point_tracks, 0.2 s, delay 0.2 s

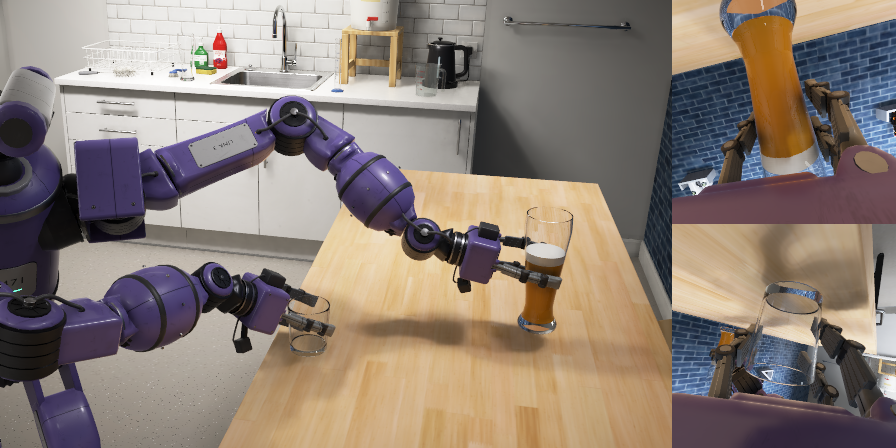R -41 182 1490, 71 30 63, -56 -31 77, 73. L 401 91 1488, 97 25 -4, 13 -36 92, 69. Camera 1680, 2 -93 -36
0: (264.5, 304.4, 1.413)
1: (326.9, 329.5, 1.454)
2: (300.5, 309.5, 1.525)
10: (485.4, 255.3, 1.492)
11: (544.6, 261.9, 1.529)
12: (550.2, 281.6, 1.447)

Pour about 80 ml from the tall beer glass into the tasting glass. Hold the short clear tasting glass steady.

0: (263.9, 304.2, 1.413)
1: (323.5, 327.2, 1.461)
2: (302.6, 311.3, 1.518)
10: (465.8, 255.0, 1.507)
11: (529.5, 260.1, 1.517)
12: (527.8, 279.6, 1.458)
